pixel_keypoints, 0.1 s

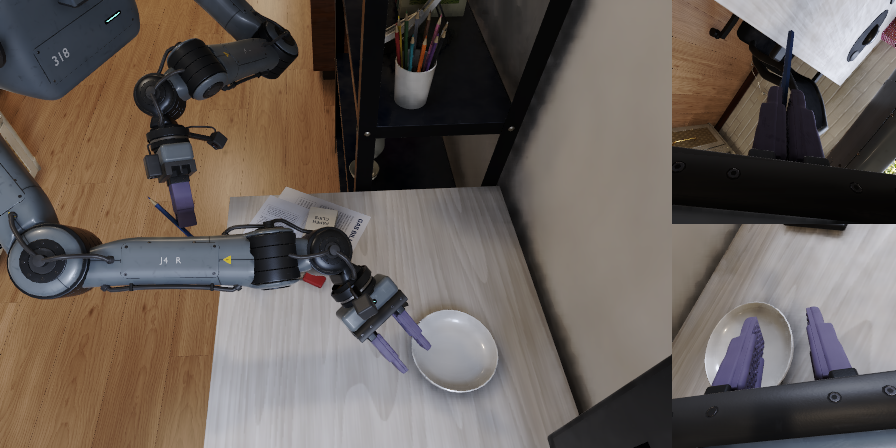R 115 199 728, 64 76 14, -74 65 -17, 40. L -254 -7 796, 19 98 3, 46 -6 -88, 6. Base. Camera 809, 0 -60 -80

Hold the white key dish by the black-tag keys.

R529615514587682512566714515 L336388500352492504349493497 B500500500
